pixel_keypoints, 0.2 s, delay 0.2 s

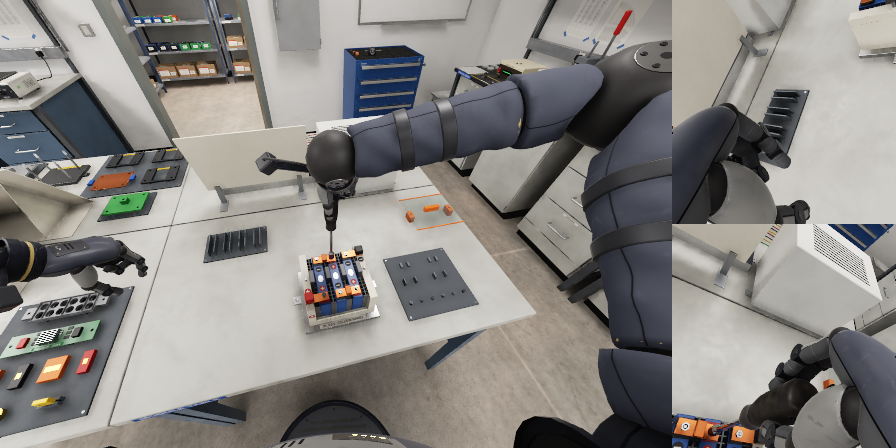R -12 -34 535, -1 67 74, 8 -74 67, 23, tips 15 27 124, 24 65 125, 6 66 125, -10 43 56, -22 42 50. L -418 114 481, 0 67 74, -53 63 -57, 19, tips 15 -23 125, 16 -70 125, 6 -43 74, -10 -40 66, -21 -39 59. Base. Camera 676, 0 -67 -74

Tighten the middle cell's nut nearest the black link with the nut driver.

R492407501488479519499472484t502518495i499492497m500492497r500499500l500500500 L247529501285592505301574498t500500500i500500500m500499500r500500500l500500500 B500500500
